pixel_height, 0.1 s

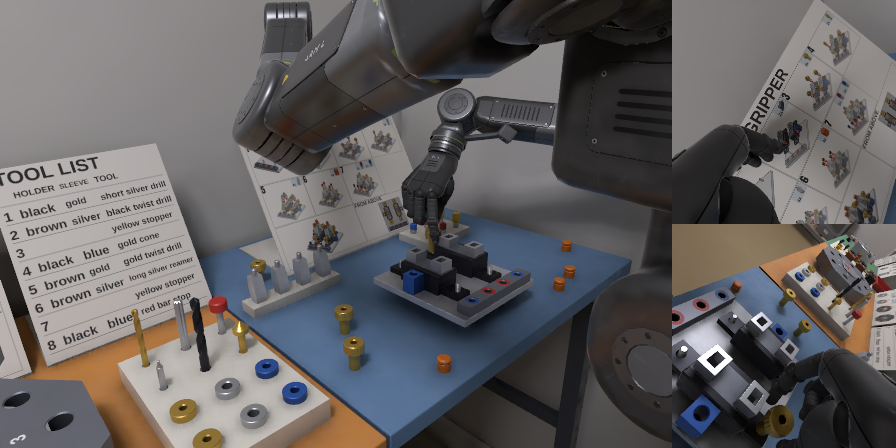R 161 332 816, -1 100 -1, -65 -1 -76, 12, tips 0 28 124, 30 65 126, 6 45 70, -10 42 62, -22 40 56. L -63 174 924, 0 100 0, 4 0 -100, 96, tips 15 12 123, 21 -106 124, 4 -106 125, -13 -107 122, -28 -104 102. Base. Camera 425, -2 36 93, 100 4 0

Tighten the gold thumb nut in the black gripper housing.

R432230094500500500488t505513498i497488497m500500500r500500500l500500500 L306137252t500500500i500500500m500500500r500500500l500500500 B500500500
